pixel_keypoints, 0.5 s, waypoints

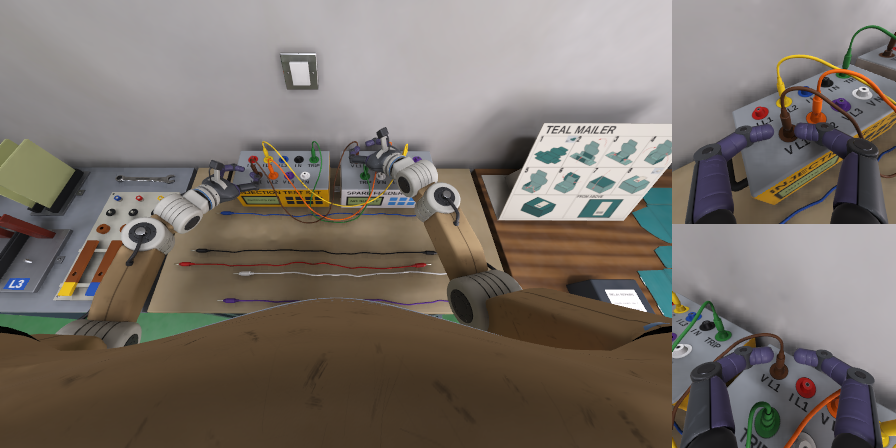R 74 -232 661, -44 -56 70, 87 -47 16, 20, tips 0 -19 130, 0 18 130. L -256 -157 661, 36 -57 74, 89 44 -9, 21, tips 0 19 130, 0 -18 131. Base. Head 0 63. Camera 670, 0 -45 -89

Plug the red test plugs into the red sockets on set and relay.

R562413365535403419544391405t500499500i500500500 L366468417397454470388442452t500500500i500500500 B500500500 E499499
